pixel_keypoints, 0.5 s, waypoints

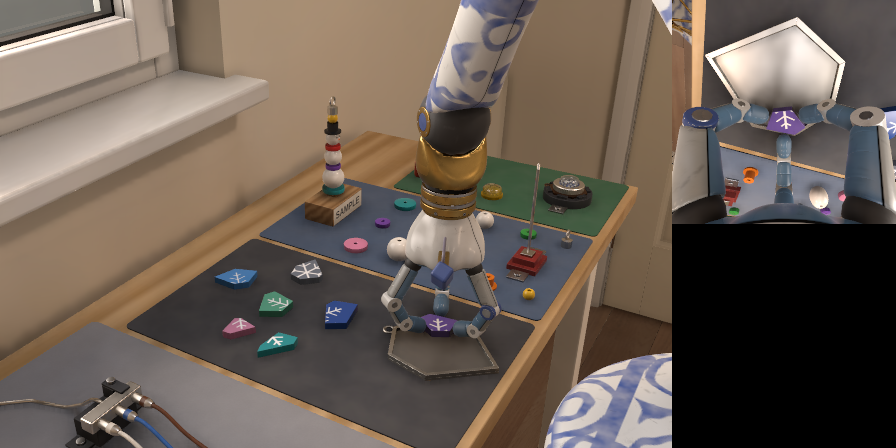R 121 119 913, 0 90 43, -77 -27 57, 36, tips 0 -27 133, 23 13 133, -21 12 133. Base. Camera 1322, -1 -88 -47

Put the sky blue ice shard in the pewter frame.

R608502496625655493579626499t500497500i503501500m495503500
